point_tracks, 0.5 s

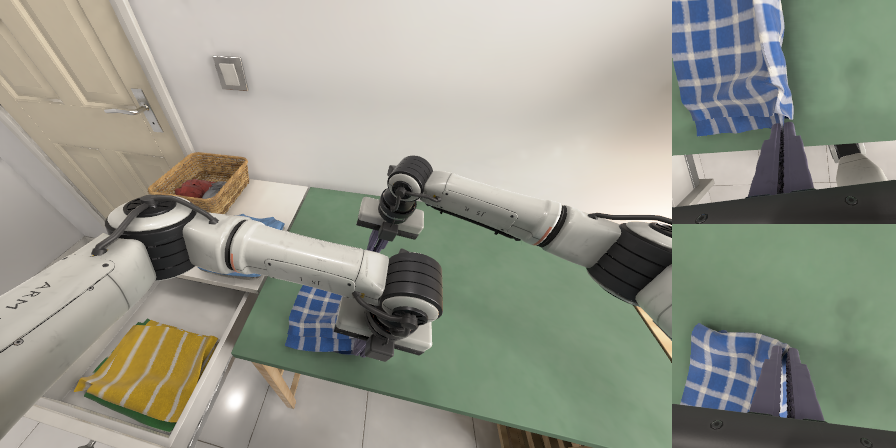R 96 66 631, -12 55 83, 97 24 -2, 7. L 47 234 463, -14 64 76, 97 25 -4, 2. Base. Head 0 45. Camera 1340, 0 -71 -71
0: (385.8, 222.7, 0.532)
1: (367.2, 247.3, 0.631)
2: (377.5, 249.8, 0.631)
10: (377.0, 326.7, 0.372)
11: (365.8, 348.6, 0.462)
12: (354.4, 345.4, 0.463)
base: (0.000, 0.000, 0.000)
head: (0.001, 0.787)

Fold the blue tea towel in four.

0: (401.3, 232.4, 0.550)
1: (381.1, 256.5, 0.647)
2: (390.2, 258.8, 0.646)
10: (399.6, 336.3, 0.389)
11: (384.0, 357.6, 0.477)
12: (374.0, 354.8, 0.478)
head: (0.001, 0.786)
